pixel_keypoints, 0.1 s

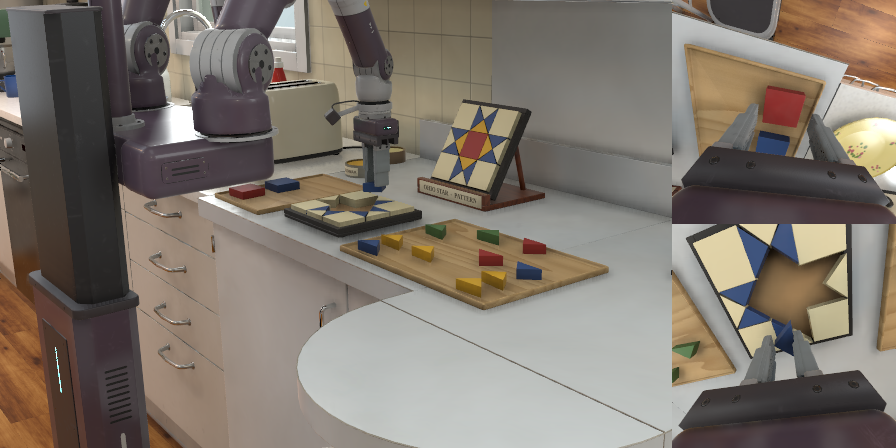R 81 -91 1855, 4 96 26, -47 -21 86, 27. L -199 -114 2050, 4 96 27, -60 -19 77, 70. Base. Camera 499, -4 -96 -27

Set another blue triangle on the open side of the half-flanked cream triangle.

R532345512539435514528430510 L405341500 B500500500
